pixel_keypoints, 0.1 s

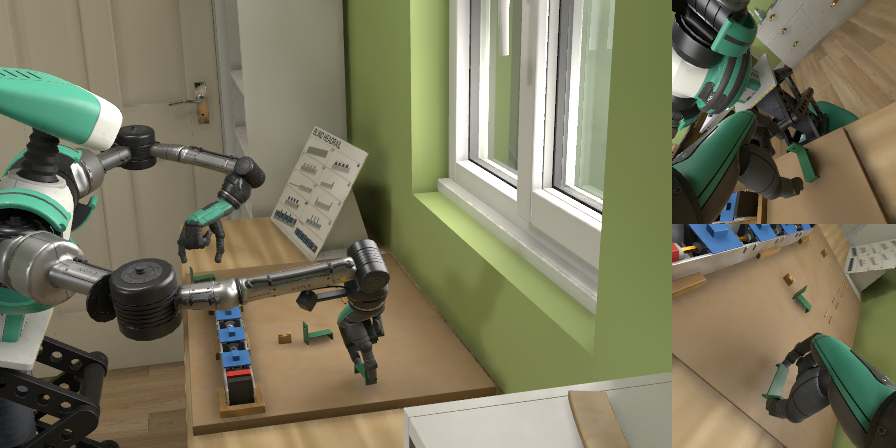R 47 239 1363, 24 95 21, -32 -13 94, 32, tips 15 13 124, 15 75 125, 6 45 63, -10 42 56, -22 42 51. L -305 75 1845, -4 99 10, 92 0 39, 41, tips 15 -8 125, 15 -85 125, 6 -43 74, -10 -40 66, -21 -40 59. Base. Camera 686, -4 -95 -30

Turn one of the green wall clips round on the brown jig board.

R510613500530716506523706496t501521497i502480496m500500500r500500500l501500500 L366469500377548499354548501t500500500i500500500m500500500r500500500l500500500 B500500500
